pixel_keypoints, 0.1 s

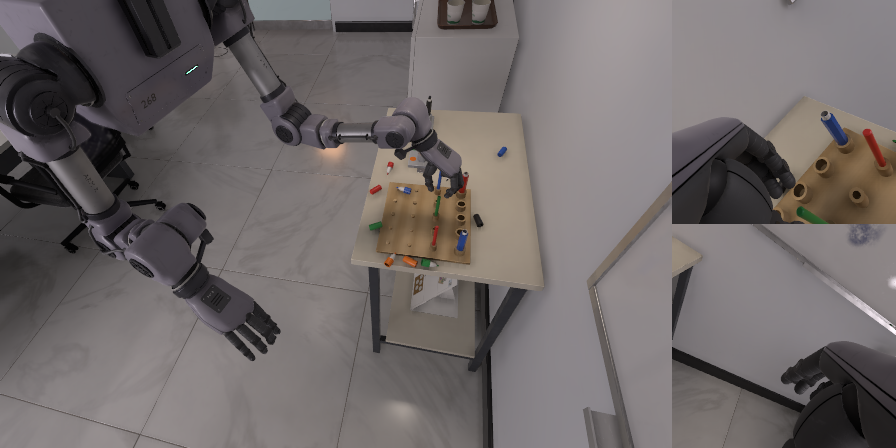R -171 191 699, 10 63 77, 88 31 -36, 96, tips 15 -12 123, 26 105 124, 5 106 125, -16 106 122, -40 102 103. L 280 -92 969, 10 63 77, -88 -31 36, 29, tips 15 -25 125, 22 -69 125, 5 -69 125, -11 -40 66, -27 -37 59. Base. Camera 849, -10 -63 -77

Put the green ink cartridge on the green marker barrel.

R392600500 L608399504594446502609453505t500498500i500502500m500501500r500500500l500500500 B500500500
